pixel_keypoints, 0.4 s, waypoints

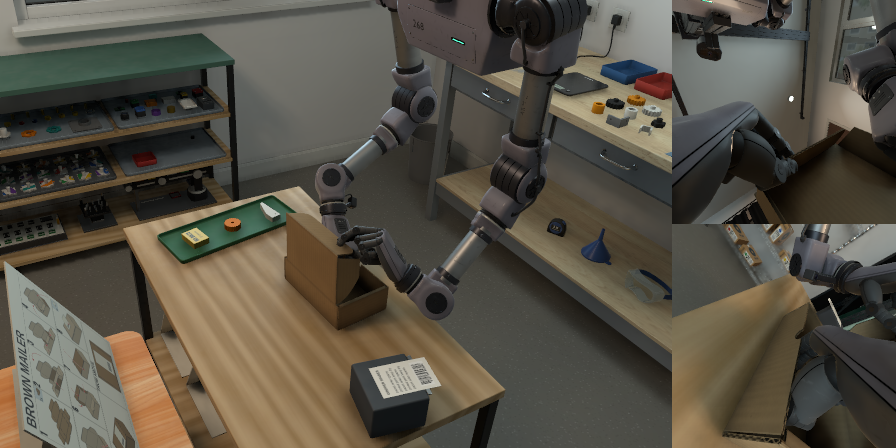R -2 118 1549, -30 90 32, 56 44 -71, 44, tips 15 17 124, 23 76 125, 5 77 126, -11 40 66, -27 38 59. L 16 43 1364, -99 -5 14, -2 98 18, 0, tips 18 -40 123, 21 -54 126, 5 -51 124, -12 -43 56, -28 -41 50. Base. Camera 1742, 4 -84 -54

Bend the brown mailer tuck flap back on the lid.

R514510504490565506507588502t503496500i501508501r500500500 L561510471509522497506509493t500501500i500499500m500498500r500500500l500501501 B500500500
